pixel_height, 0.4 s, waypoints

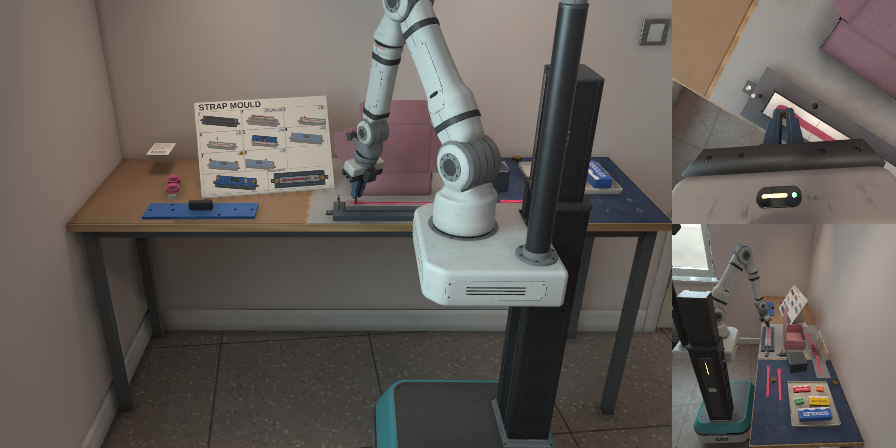R 51 772 1713, -19 94 27, 82 0 58, 6. Base. Camera 839, -1 45 89, 100 1 0

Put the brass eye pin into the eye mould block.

R356194061500500500494 B500500500
